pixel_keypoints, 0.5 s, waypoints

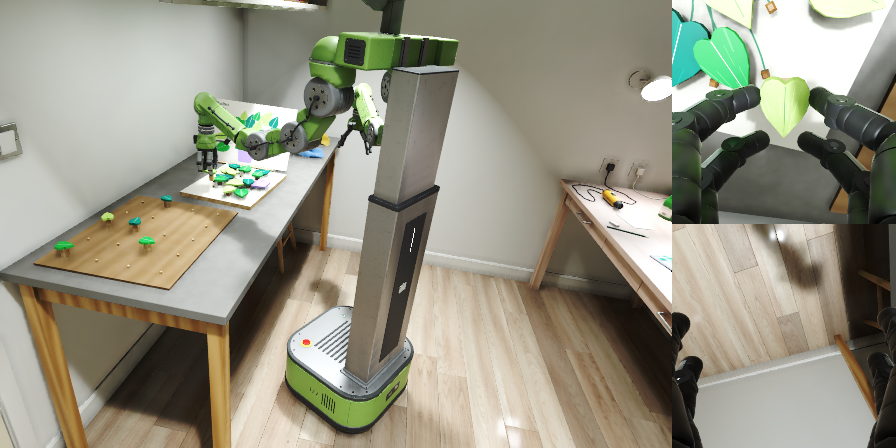R 89 -363 2000, -10 89 45, -90 -28 34, 126, tips 18 -74 147, 18 74 147, -18 74 147, -18 -74 147. L -503 -213 1652, -10 89 45, 0 45 -89, 31, tips 18 24 147, 18 -23 147, -18 -18 145, -18 19 145. Base. Camera 714, 10 -89 -45

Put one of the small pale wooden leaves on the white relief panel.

R521348500532390500504380500 L372374511373421515373416506t500495499i500505499m500500500r500500500 B501500500
